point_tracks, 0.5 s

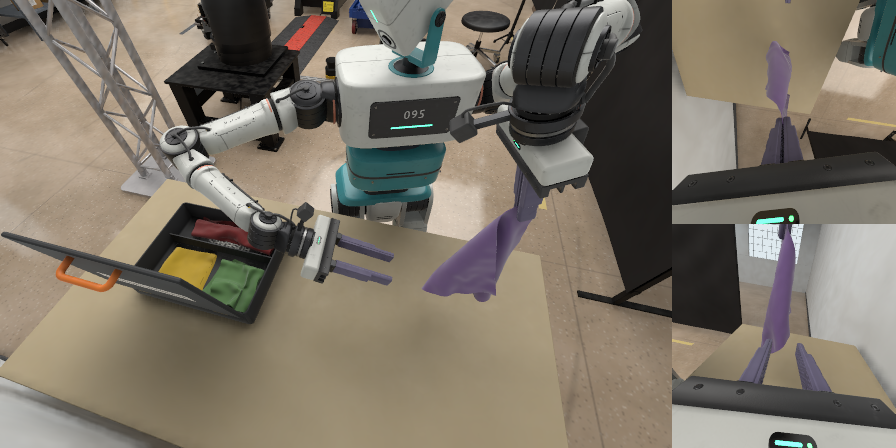R 103 91 624, 95 30 12, -18 78 -60, 44. L 298 -21 474, 36 55 75, -7 -79 61, 2. Base. Camera 780, -2 -61 -79
0: (330.0, 249.9, 0.610)
1: (385.9, 253.8, 0.643)
2: (383.4, 280.7, 0.605)
10: (534.1, 154.9, 0.383)
11: (520.5, 204.4, 0.480)
12: (526.9, 215.0, 0.467)
base: (0.000, 0.000, 0.000)

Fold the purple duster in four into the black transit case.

0: (329.7, 249.8, 0.609)
1: (385.4, 253.4, 0.644)
2: (383.2, 280.3, 0.606)
10: (530.0, 148.2, 0.390)
11: (520.6, 204.0, 0.480)
12: (523.2, 213.6, 0.468)
